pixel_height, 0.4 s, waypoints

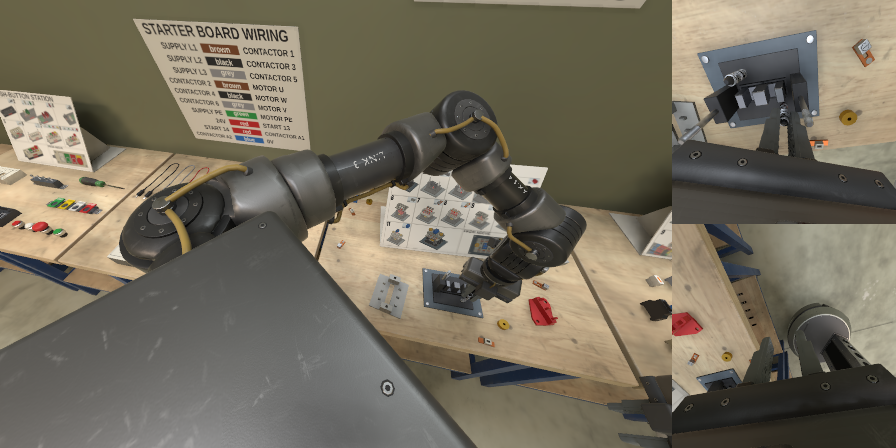R 488 503 -27, 0 100 0, -26 0 -97, 30. L 361 590 228, 0 100 0, 83 0 -56, 12. Base. Head 51 51. Camera 653, 0 78 62, 100 0 0

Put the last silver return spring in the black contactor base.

R626422150 L468294056500500500497 B500500500
